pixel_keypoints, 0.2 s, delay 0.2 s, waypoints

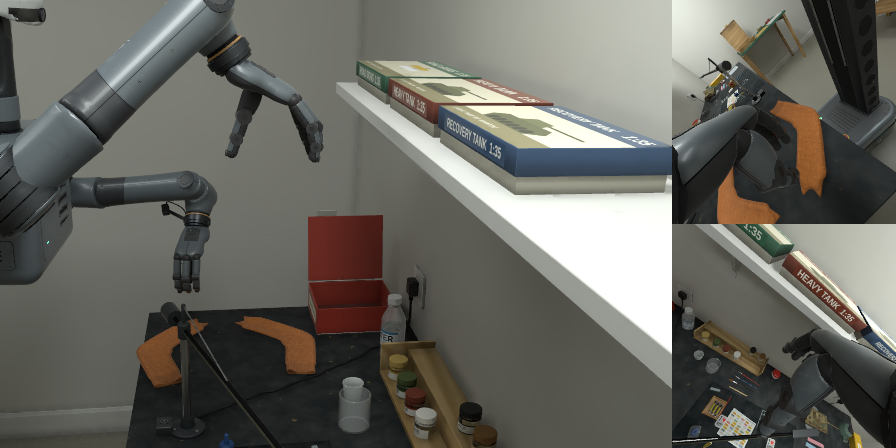R -94 -110 1099, -3 95 31, 99 -1 12, 96, tips 17 -13 122, 29 106 123, 6 107 125, -18 107 121. L -363 142 1806, -3 95 31, 4 -31 95, 38, tips 17 -20 123, 26 -74 125, 6 -74 125, -15 -74 121. Base. Camera 822, 3 -95 -31

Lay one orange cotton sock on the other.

R437266500 L347532505352595503347608507t500500500i500500500m500500500r500500500 B500500500
